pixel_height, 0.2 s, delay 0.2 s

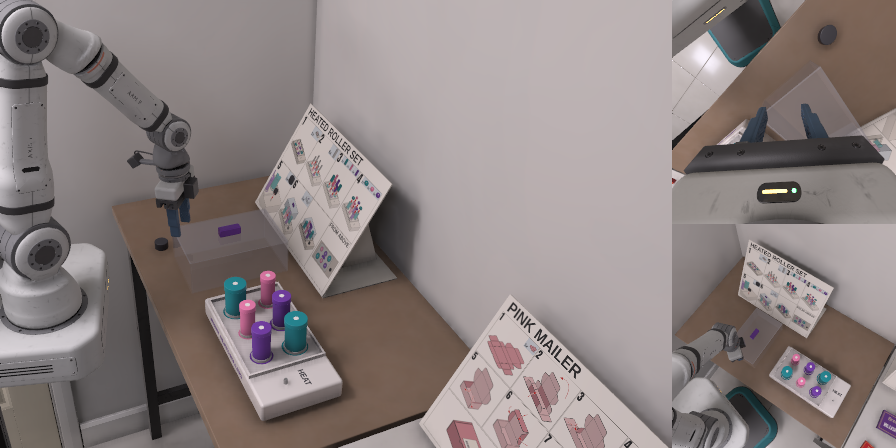R -289 942 1382, 5 100 -1, 19 0 98, 49. Base. Camera 1085, 3 56 83, 100 -5 0

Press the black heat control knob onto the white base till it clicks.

R164219099501518504500 B500500500
